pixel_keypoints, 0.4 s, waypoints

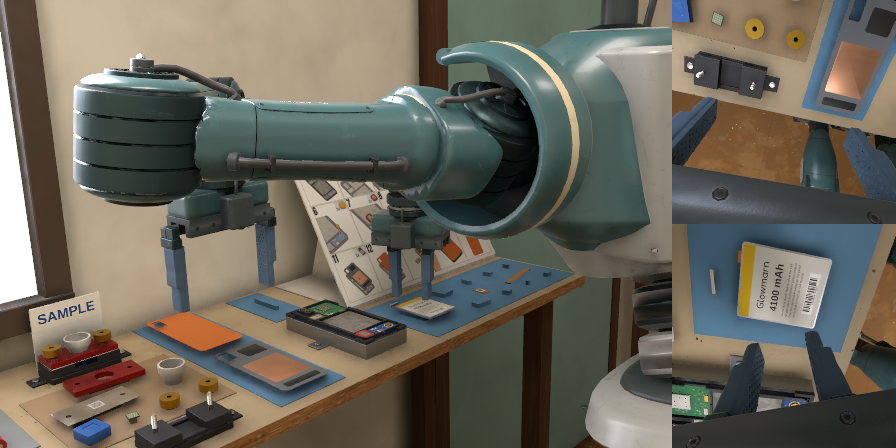R 117 102 1117, 4 97 23, 91 6 -42, 37. L -129 73 842, 4 97 24, 72 -19 67, 110. Base. Camera 415, -4 -97 -23

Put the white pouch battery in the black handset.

R587496533564595553613615511 L382439501433571501342612501 B499500500
